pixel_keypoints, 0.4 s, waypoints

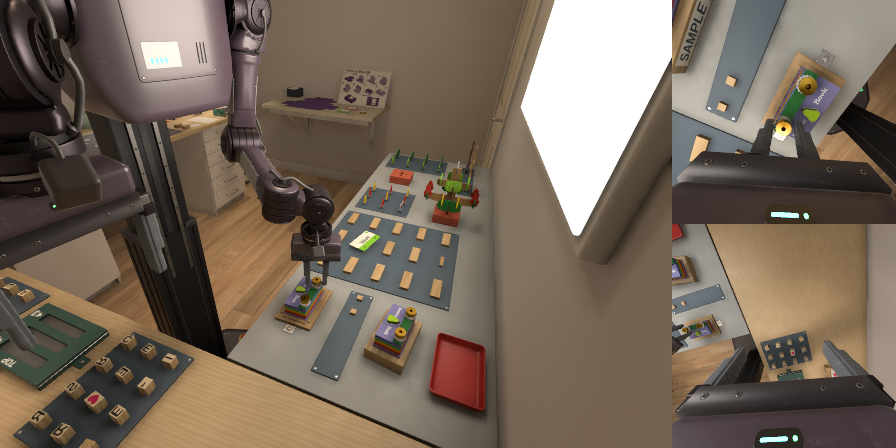R -233 66 316, -3 85 53, -54 43 -72, 110. L -48 135 789, -3 85 53, -100 -2 -3, 30. Base. Camera 595, 3 -85 -53

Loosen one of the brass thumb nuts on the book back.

R208430502324548501179667501 L480520498471576510489585487 B500500500
